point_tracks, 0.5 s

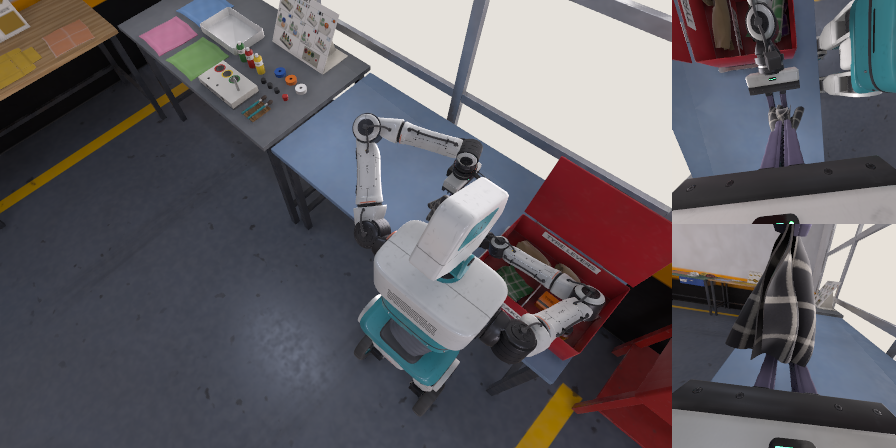R 386 -40 1522, -66 -46 59, 71 -64 29, 19. L 399 -77 1360, 8 49 87, -71 64 -29, 3. Base. Camera 1489, -8 -48 -87
0: (463.5, 227.2, 1.451)
1: (433.4, 215.7, 1.516)
2: (439.9, 209.2, 1.528)
10: (459.3, 179.9, 1.255)
11: (450.5, 202.5, 1.357)
12: (454.7, 198.3, 1.363)
base: (0.000, 0.000, 0.000)

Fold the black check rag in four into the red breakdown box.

0: (463.5, 227.3, 1.451)
1: (434.1, 215.0, 1.518)
2: (439.2, 210.0, 1.526)
10: (455.9, 172.8, 1.246)
11: (449.5, 197.9, 1.343)
12: (454.3, 193.2, 1.350)
